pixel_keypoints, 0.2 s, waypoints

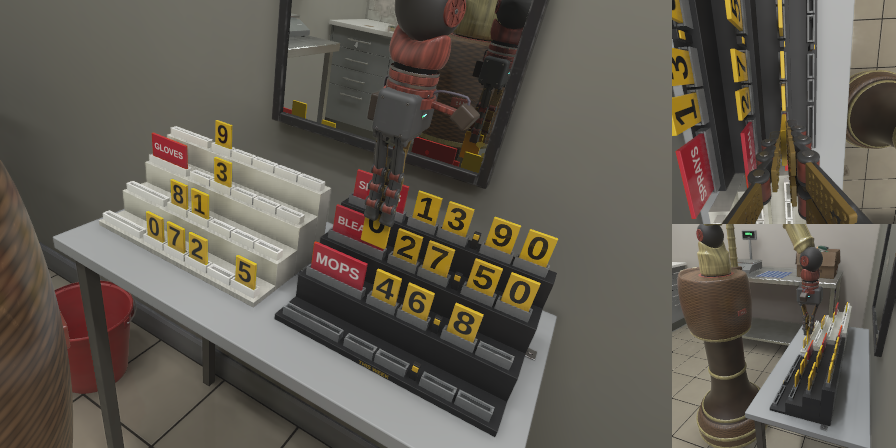R 70 -22 681, -15 85 50, -50 37 -78, 5. Base. Camera 1272, 13 -86 -49

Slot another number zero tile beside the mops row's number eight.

R602371461583486462578493467 B500500500
